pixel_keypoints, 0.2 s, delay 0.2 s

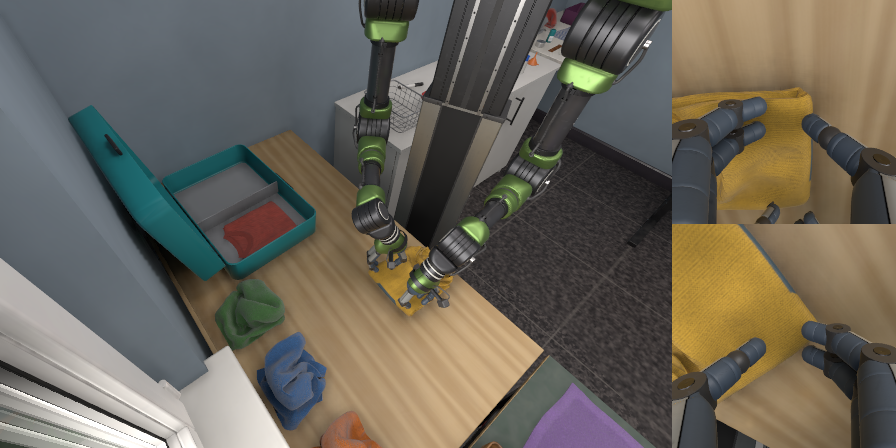R 144 125 1049, -6 64 77, -100 -3 -5, 29, tips 0 -24 145, 12 23 147, -12 22 147. L 223 216 977, -1 63 78, -90 34 -28, 29, tips 0 24 145, 12 -23 147, -12 -23 147. Base. Camera 942, 3 -64 -77

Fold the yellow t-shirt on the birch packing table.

R553532516556567515536566515t500500500i500499500m500500500 L585585522568623519584610521t500500500i500501500m500501500 B500500500
